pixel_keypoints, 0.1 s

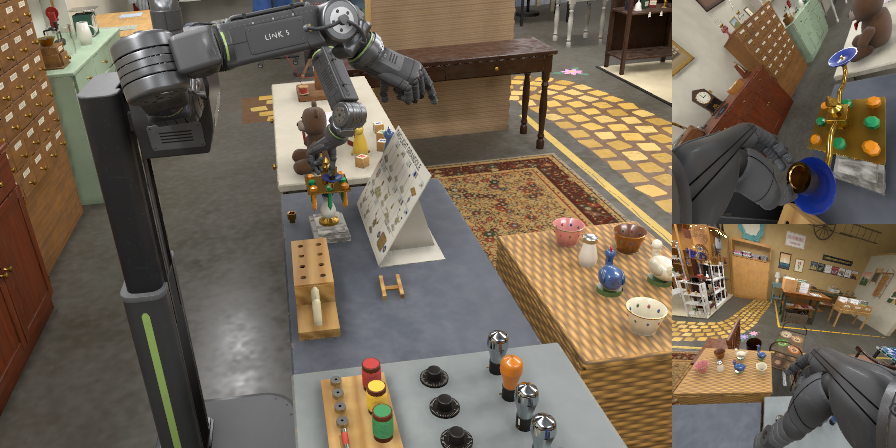R 129 -222 1143, 23 55 80, 94 10 -34, 53, tips 12 -5 104, 12 84 105, 5 37 62, -8 34 55, -18 33 50. L -32 -149 1819, 7 88 46, 88 17 -45, 22, tips 7 -21 104, 20 -55 105, 5 -55 106, -8 -34 55, -18 -33 50. Base. Camera 961, -7 -89 -46

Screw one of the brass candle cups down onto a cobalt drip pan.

R562233501552310501595312500t500500500i499499500m500500499l500501499 L486359501496422500481418502t517508501i500500500m500500500r500500500l501500499 B500500500
